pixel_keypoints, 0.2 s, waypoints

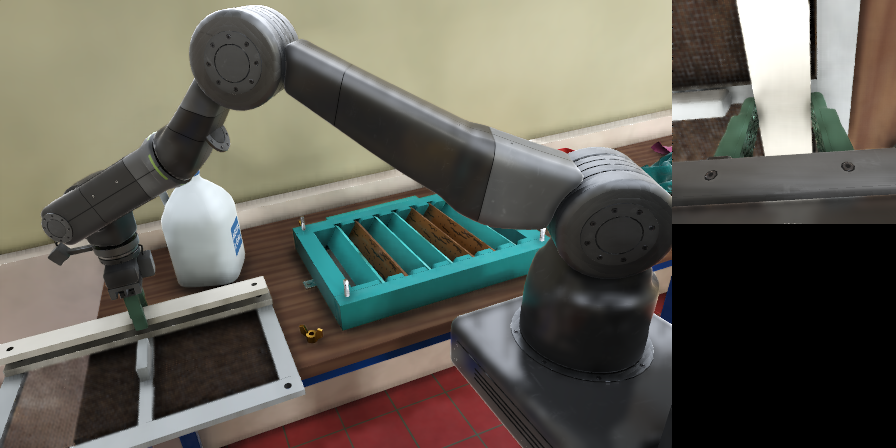R -346 160 825, 9 89 45, -33 -40 86, 42. Base. Camera 533, -9 -89 -45

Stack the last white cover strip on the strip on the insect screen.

R289559511308663504309627515 B500500501
